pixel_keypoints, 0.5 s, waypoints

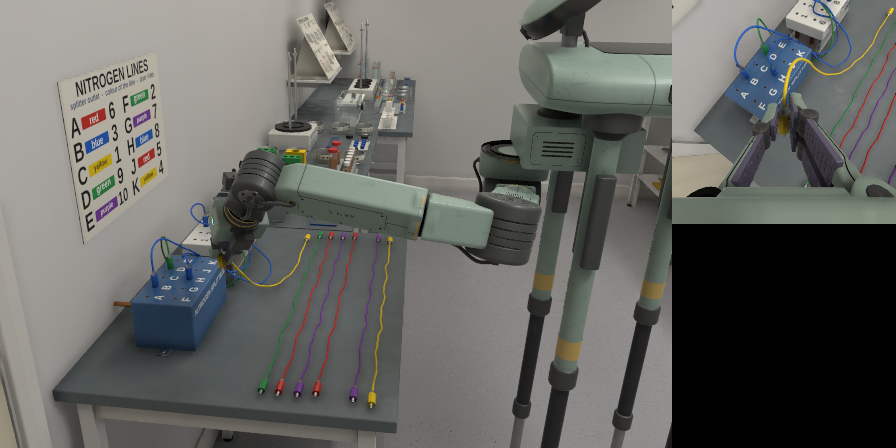R -205 47 1104, -38 45 81, 89 -5 45, 12. Base. Camera 1443, 1 -92 -38

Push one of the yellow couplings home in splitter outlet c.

R405483565364484551372481550 B500500500
